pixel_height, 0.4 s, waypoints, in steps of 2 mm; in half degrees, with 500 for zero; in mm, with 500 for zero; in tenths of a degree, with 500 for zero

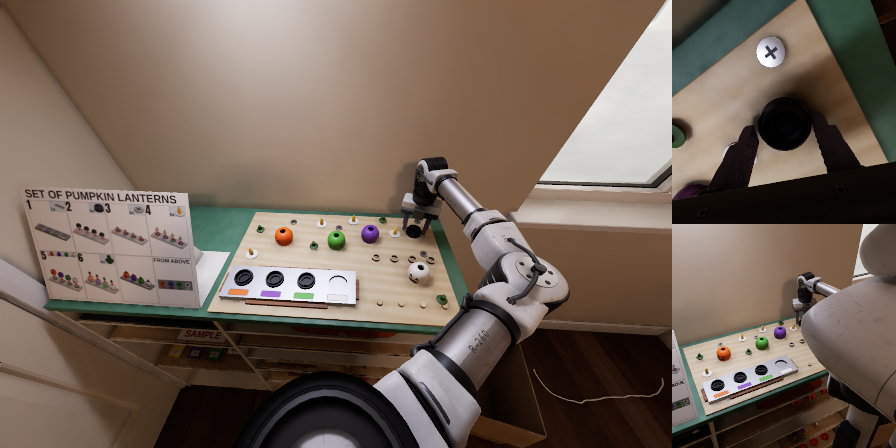R 267 538 555, 2 100 0, 91 -1 -41, 53. Base. Camera 1452, 0 68 73, 100 0 0

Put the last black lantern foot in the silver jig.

R414225463500500500485 B500500500
